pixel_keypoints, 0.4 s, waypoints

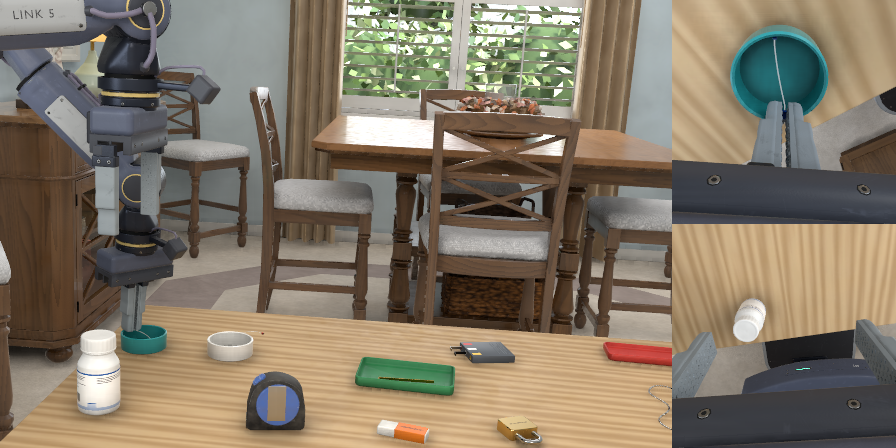R -232 -12 933, -5 98 20, -14 19 -97, 110. L -319 153 1293, -12 96 25, -68 10 -73, 3. Camera 460, 5 -98 -20

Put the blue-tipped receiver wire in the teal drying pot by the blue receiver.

R295324500316469500272500500 L299534501290647499305642501
